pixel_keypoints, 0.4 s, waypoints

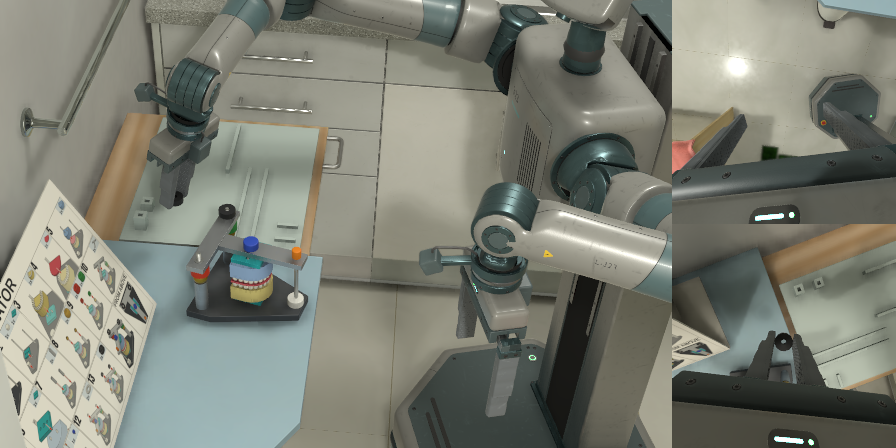R -283 -51 1862, -23 64 73, 55 -53 64, 29. L 193 191 1422, -3 76 65, -19 -64 74, 128. Base. Camera 1319, 3 -76 -65

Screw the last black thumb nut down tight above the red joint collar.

R364419445349498452356487443 L653617500627652500659775500 B500500500
